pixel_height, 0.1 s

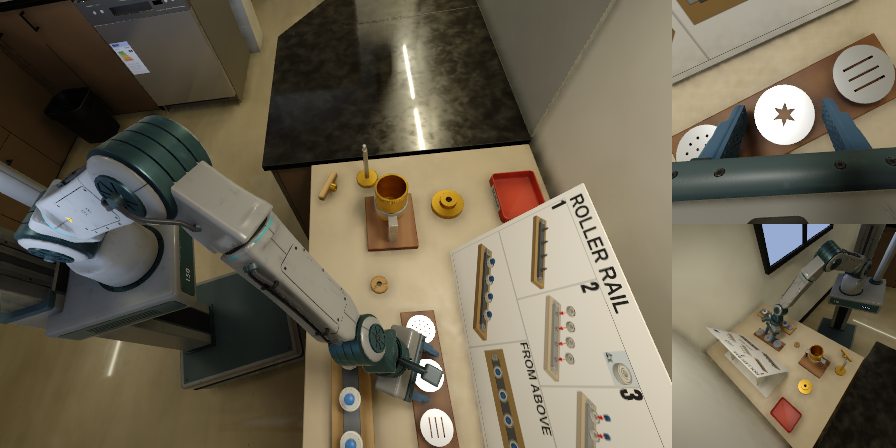R 81 677 13, 53 82 -19, -35 1 -94, 72. Camera 706, -12 88 46, 99 14 0

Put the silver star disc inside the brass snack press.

R426373029500500500445
